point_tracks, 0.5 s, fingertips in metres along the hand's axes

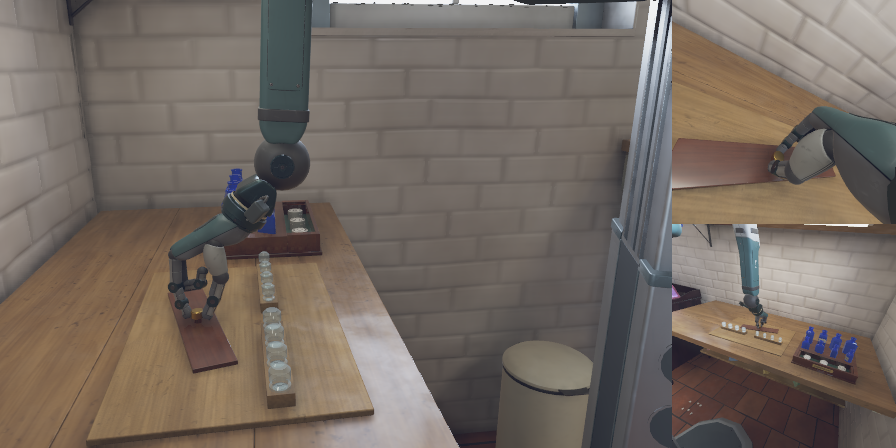R -194 119 766, -3 100 8, -99 -4 15, 5, tips 16 32 124, 16 60 125, 7 44 67. Camera 1159, 0 -96 -28
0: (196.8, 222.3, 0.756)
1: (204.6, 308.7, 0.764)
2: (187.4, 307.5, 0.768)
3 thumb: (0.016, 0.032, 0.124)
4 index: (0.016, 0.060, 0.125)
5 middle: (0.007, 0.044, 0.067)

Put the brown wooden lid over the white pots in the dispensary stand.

0: (181.9, 215.5, 0.769)
1: (194.6, 295.5, 0.800)
2: (180.8, 295.5, 0.800)
3 thumb: (0.016, 0.037, 0.123)
4 index: (0.017, 0.056, 0.124)
5 middle: (0.007, 0.044, 0.066)
